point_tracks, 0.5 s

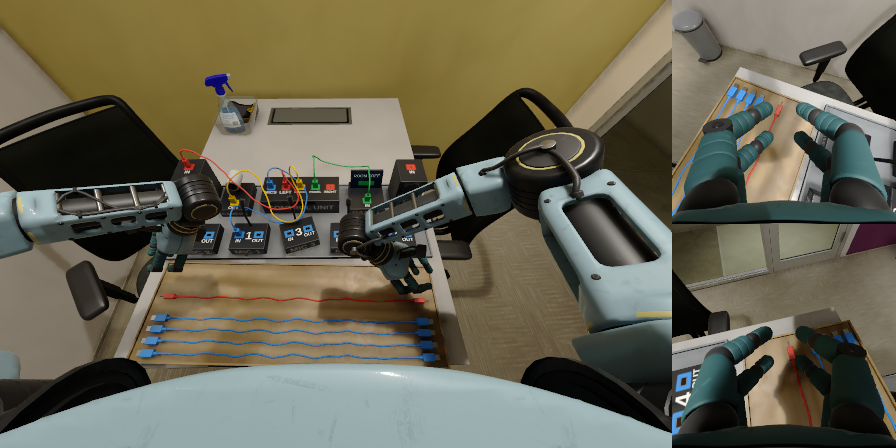R 204 130 568, 76 49 43, -24 82 -52, 23, tips 19 -19 131, 19 20 131, -19 20 131, -19 -20 131. L -402 82 547, -66 59 47, -36 -79 49, 23, tips 19 20 131, 19 -19 131, -19 -20 131, -19 20 131. Base. Head 0 57. Camera 687, 0 -54 -84
0: (386.9, 255.4, 0.516)
1: (420.3, 268.8, 0.579)
2: (419.3, 285.6, 0.557)
3: (0.019, -0.019, 0.131)
4: (0.019, 0.020, 0.131)
5: (-0.019, 0.020, 0.131)
6: (-0.019, -0.020, 0.131)
10: (179.2, 228.2, 0.490)
11: (161.1, 250.4, 0.557)
12: (161.1, 266.6, 0.536)
13: (0.019, 0.020, 0.131)
14: (0.019, -0.019, 0.131)
15: (-0.019, -0.020, 0.131)
16: (-0.019, 0.020, 0.131)
base: (0.000, 0.000, 0.000)
head: (-0.002, 1.000)

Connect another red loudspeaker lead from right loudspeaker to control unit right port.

0: (376.2, 288.2, 0.560)
1: (413.9, 286.1, 0.616)
2: (417.1, 302.9, 0.593)
10: (195.7, 278.1, 0.563)
11: (165.9, 279.8, 0.616)
12: (160.6, 296.6, 0.593)
16: (-0.019, 0.019, 0.131)
